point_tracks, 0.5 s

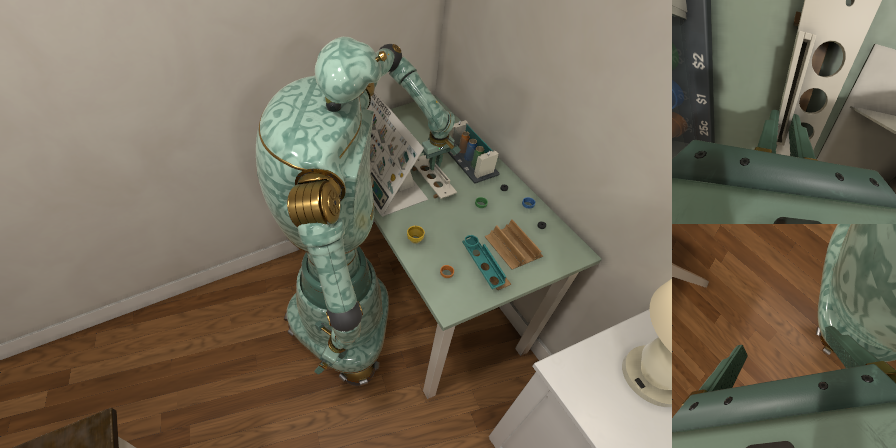R -38 474 1536, -33 58 75, 41 -62 67, 110. L 381 -225 1653, 7 63 77, -93 33 -18, 16. Base. Camera 1956, -8 -64 -77
0: (335.7, 343.3, 1.446)
1: (316.5, 371.2, 1.493)
2: (332.0, 341.1, 1.579)
10: (437.5, 140.2, 1.561)
11: (429.9, 166.0, 1.650)
12: (438.1, 163.2, 1.656)
base: (0.000, 0.000, 0.000)

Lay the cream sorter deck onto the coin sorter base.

0: (335.7, 343.4, 1.446)
1: (316.5, 371.3, 1.493)
2: (332.0, 341.1, 1.579)
10: (449.3, 116.7, 1.517)
11: (441.7, 144.2, 1.607)
12: (448.6, 142.0, 1.612)
